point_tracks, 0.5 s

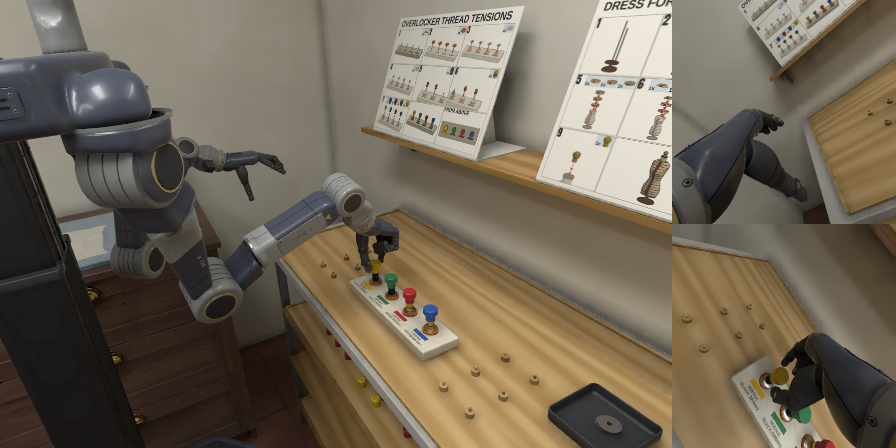R 89 87 1014, 9 91 40, 61 -37 70, 22, tips 14 21 124, 15 73 125, 7 43 74, -10 41 65, -21 40 59. L -198 -115 1250, 52 67 53, -74 67 -11, 96, tips 15 12 123, 21 -106 124, 4 -106 125, -13 -107 122, -28 -104 102. Base. Camera 589, -8 -91 -41
0: (370.6, 212.9, 0.966)
1: (368.5, 264.7, 1.000)
2: (378.4, 256.8, 1.029)
3: (0.014, 0.021, 0.124)
4: (0.015, 0.073, 0.125)
5: (0.007, 0.043, 0.074)
6: (-0.010, 0.041, 0.065)
7: (-0.021, 0.040, 0.059)
10: (238.5, 150.8, 1.186)
11: (250.0, 196.0, 1.243)
12: (280.7, 169.3, 1.256)
13: (0.015, 0.012, 0.123)
14: (0.021, -0.106, 0.124)
15: (0.004, -0.106, 0.125)
16: (-0.013, -0.107, 0.122)
17: (-0.028, -0.104, 0.102)
base: (0.000, 0.000, 0.000)

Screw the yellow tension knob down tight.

0: (371.0, 213.3, 0.966)
1: (377.5, 264.9, 0.997)
2: (369.7, 257.2, 1.033)
3: (0.014, 0.022, 0.124)
6: (-0.010, 0.040, 0.066)
7: (-0.021, 0.039, 0.060)
10: (238.4, 150.7, 1.186)
11: (249.9, 195.9, 1.244)
12: (280.7, 169.2, 1.256)
